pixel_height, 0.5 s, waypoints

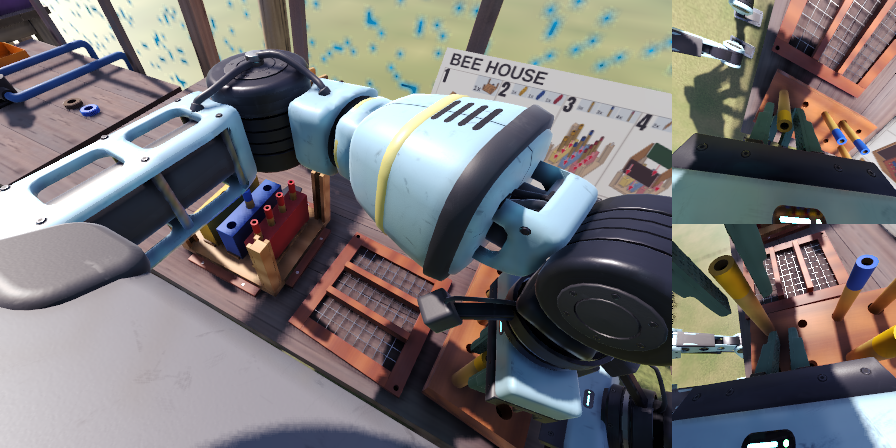R 197 425 87, -64 63 44, 57 -1 82, 14. L 163 355 83, 0 100 1, 34 -1 94, 29. Base. Head 29 52. Camera 483, 0 78 62, 100 0 0

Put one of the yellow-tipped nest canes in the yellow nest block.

R484378042496500497500 L481364124500500499472 B500500500
